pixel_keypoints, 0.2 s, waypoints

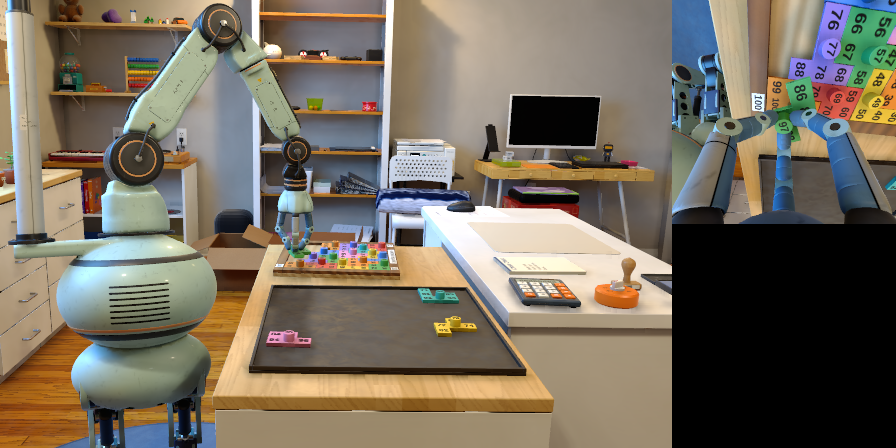R -108 57 1644, -2 98 20, 90 11 -41, 16, tips 0 -16 147, 13 8 147, -14 8 146. Base. Camera 1197, 2 -98 -21

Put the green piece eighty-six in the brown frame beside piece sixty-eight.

R458461521454525520460528522t500506497i492494496m508495496
